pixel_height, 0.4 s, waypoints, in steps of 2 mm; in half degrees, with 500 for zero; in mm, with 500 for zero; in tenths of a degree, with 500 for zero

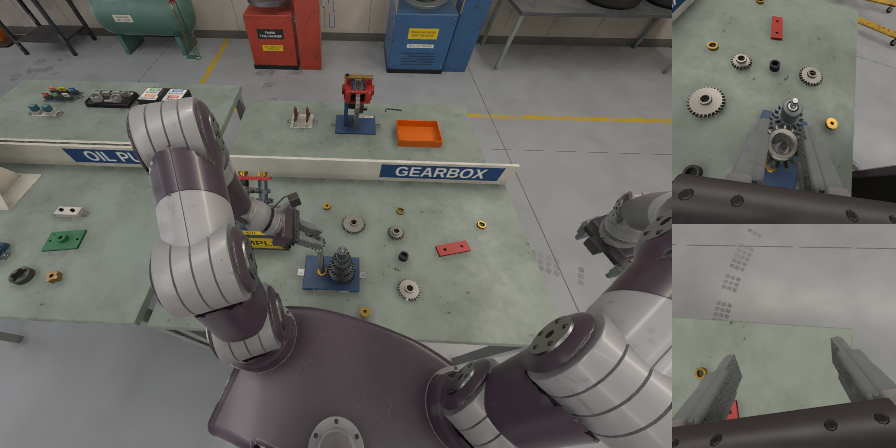R 632 568 289, 44 89 9, 20 0 -98, 94. L -53 622 363, 75 66 5, 8 -1 -100, 31. Base. Camera 1679, 0 83 55, 100 0 0

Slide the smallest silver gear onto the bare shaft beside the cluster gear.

R598252555500500500500 L318240525500497500469
